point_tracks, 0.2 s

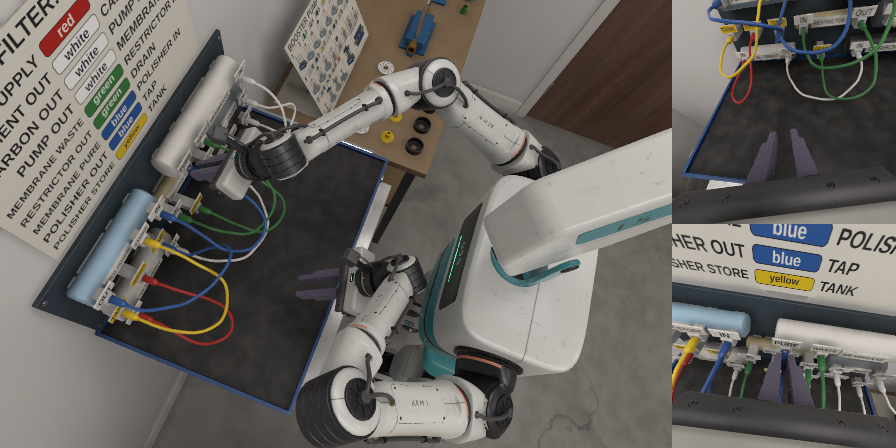R -272 -107 886, -73 0 69, 35 -86 38, 11. L -68 137 955, -75 16 64, 15 -90 41, 24. Base. Camera 1030, 10 -37 -92
0: (233.5, 164.0, 0.803)
1: (196.0, 176.1, 0.880)
2: (203.3, 163.6, 0.892)
10: (346.2, 281.6, 0.878)
11: (305.5, 276.3, 0.964)
12: (301.8, 295.9, 0.945)
base: (0.000, 0.000, 0.000)

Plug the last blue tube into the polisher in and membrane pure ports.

0: (223.0, 157.6, 0.809)
1: (186.2, 166.6, 0.885)
2: (191.0, 158.6, 0.892)
10: (345.3, 281.4, 0.878)
11: (304.8, 276.1, 0.964)
12: (301.0, 295.7, 0.946)
